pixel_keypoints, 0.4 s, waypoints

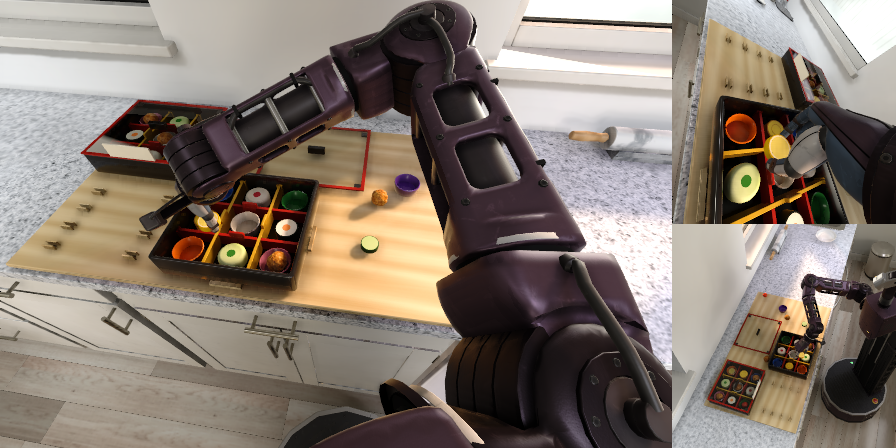R -221 -9 510, 1 62 79, -67 -58 46, 20, tips 13 16 105, 13 62 106, 5 37 57, -8 34 51, -18 33 47. Base. Camera 1419, 0 -62 -79

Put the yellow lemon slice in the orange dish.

R304433511343515517336502503t502504499i500495499m500500501r500500500l500500501 B500500500
